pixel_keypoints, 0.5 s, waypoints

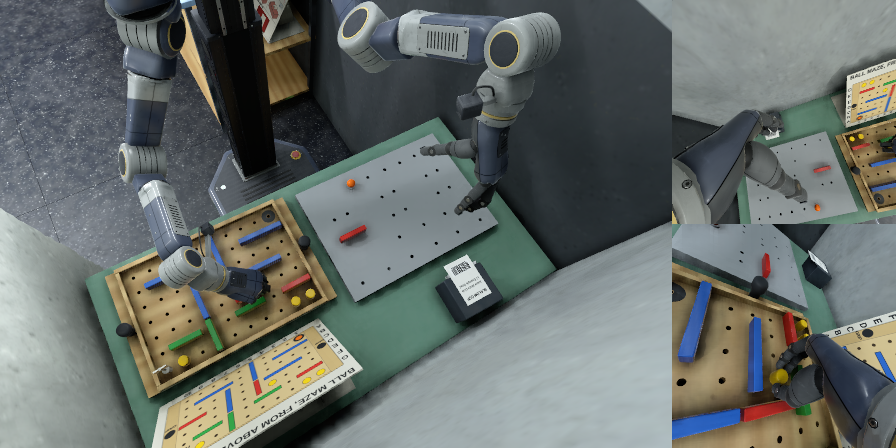R -217 161 989, -10 39 91, 100 5 8, 21, tips 14 29 125, 24 65 125, 6 64 125, -10 43 56, -22 42 51. L 186 -76 667, -48 23 85, -55 -83 -8, 96, tips 15 12 123, 21 -106 124, 4 -106 125, -13 -107 122, -28 -104 102. Base. Camera 1035, 8 -38 -92

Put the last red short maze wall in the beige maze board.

R422554463416573468436578467t501495500i500505500m501506500r500499506l500499506 L665392500 B500500500
